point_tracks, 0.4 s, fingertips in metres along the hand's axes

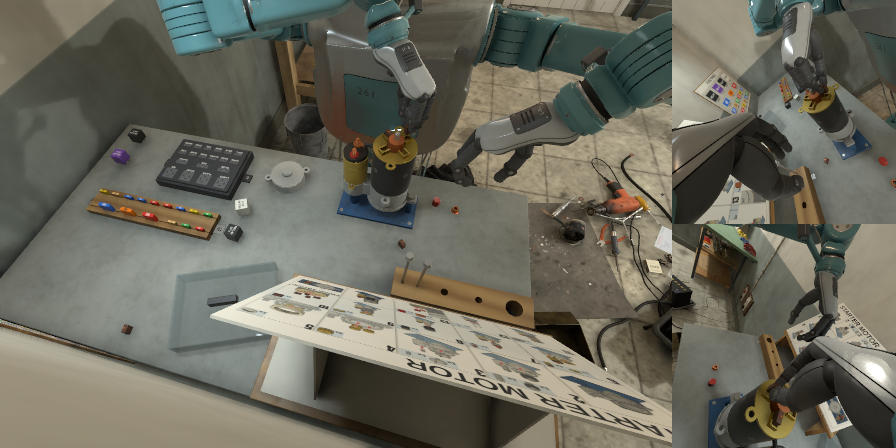R 132 -180 596, 7 57 82, 48 70 -53, 0, tips 16 37 124, 16 55 125, 7 45 63. L 228 -75 511, 3 52 85, 100 0 -4, 36, tips 15 -21 124, 24 -72 125, 6 -72 125. Base. Camera 668, -4 -52 -85
0: (417.5, 58.2, 0.497)
1: (405.1, 120.2, 0.601)
2: (411.7, 126.2, 0.590)
3 thumb: (0.016, 0.037, 0.124)
4 index: (0.016, 0.055, 0.125)
5 middle: (0.007, 0.045, 0.063)
10: (516.1, 111.8, 0.409)
11: (500.7, 174.3, 0.510)
12: (463.9, 174.4, 0.512)
13 thumb: (0.015, -0.021, 0.124)
14 index: (0.024, -0.072, 0.125)
15 middle: (0.006, -0.072, 0.125)
base: (0.000, 0.000, 0.000)

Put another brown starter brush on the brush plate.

0: (416.8, 60.3, 0.501)
1: (405.0, 121.9, 0.604)
2: (411.6, 127.8, 0.593)
3 thumb: (0.020, 0.059, 0.115)
4 index: (0.020, 0.034, 0.116)
10: (516.0, 112.0, 0.409)
11: (500.7, 174.3, 0.510)
12: (463.7, 174.5, 0.512)
13 thumb: (0.016, -0.021, 0.124)
14 index: (0.023, -0.072, 0.125)
